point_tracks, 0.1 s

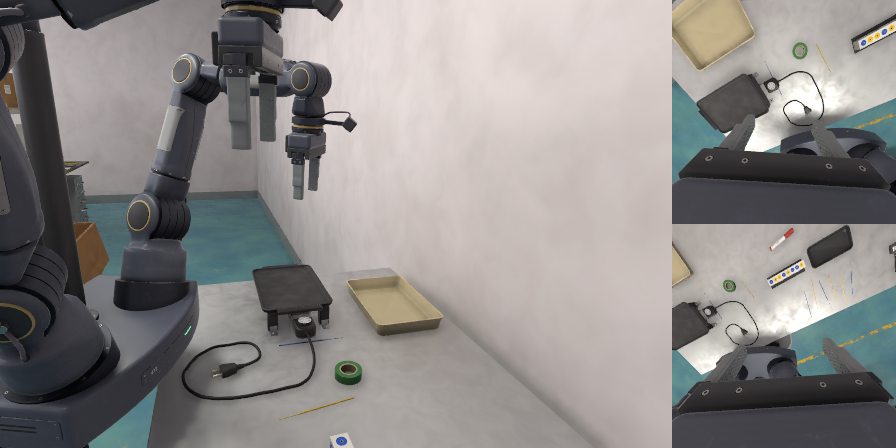R -98 -109 489, -3 96 27, -8 27 -96, 110. L -65 -76 869, -6 95 31, -27 28 -92, 82. Base. Camera 581, 3 -96 -27
0: (252.6, 26.6, 0.457)
1: (267.7, 131.3, 0.552)
2: (238.9, 137.6, 0.427)
10: (307.3, 131.9, 0.832)
11: (296.5, 193.2, 0.822)
12: (312.7, 183.8, 0.916)
base: (0.000, 0.000, 0.000)

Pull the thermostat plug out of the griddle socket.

0: (252.7, 26.6, 0.456)
1: (267.8, 131.3, 0.552)
2: (239.0, 137.7, 0.427)
10: (308.2, 156.9, 0.855)
11: (293.2, 216.0, 0.851)
12: (315.3, 205.0, 0.939)
